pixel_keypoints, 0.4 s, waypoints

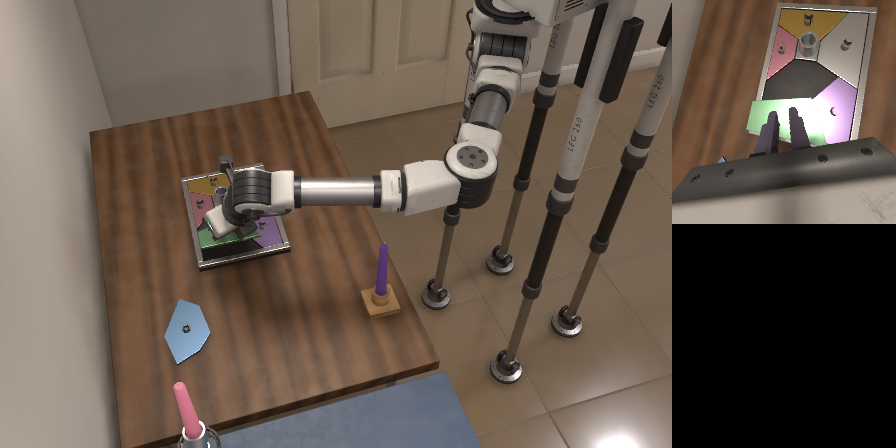R -213 5 1314, -34 26 90, 78 -46 43, 15. Base. Camera 1030, 0 -69 -73

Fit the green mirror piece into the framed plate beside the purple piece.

R405491514387519516395511511 B500500500
